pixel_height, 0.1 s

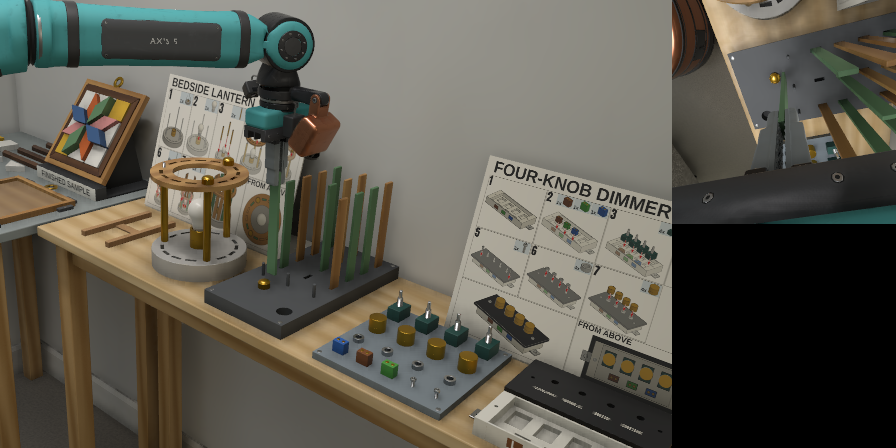R -73 394 1213, 0 100 0, 62 0 78, 5. Camera 619, 3 36 93, 100 -7 0

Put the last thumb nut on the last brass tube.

R280172231500482500495
